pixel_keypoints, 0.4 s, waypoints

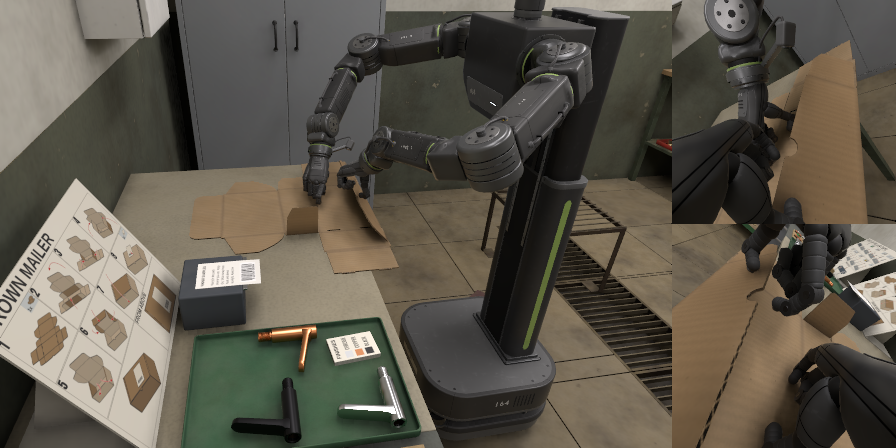R -40 -65 1290, -2 86 51, -15 50 -85, 28, tips 13 12 91, 13 68 91, 5 37 62, -9 34 55, -18 32 50. L 42 -76 1214, -8 83 55, 76 41 -51, 27, tips 12 -12 90, 13 -68 91, 5 -37 62, -8 -34 56, -17 -33 50. Base. Camera 1398, 2 -86 -51

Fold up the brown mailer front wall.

R484409505487462509484477504t500496500i499510504m500500500r500500500l500500500 L516394501519463499503452502t499500500i500500501m500500499r500499500l500500500 B500500500
